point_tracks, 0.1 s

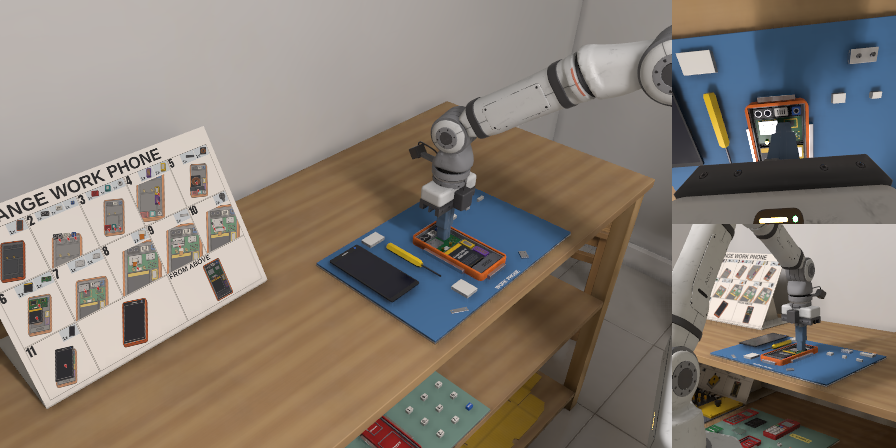R 212 16 1270, 0 82 58, 72 -40 57, 0. Camera 775, 0 -82 -58
0: (448.6, 179.1, 1.200)
1: (439.3, 233.3, 1.264)
2: (445.6, 229.2, 1.275)

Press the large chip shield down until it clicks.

0: (443.4, 181.9, 1.191)
1: (434.3, 236.4, 1.255)
2: (440.7, 232.1, 1.266)
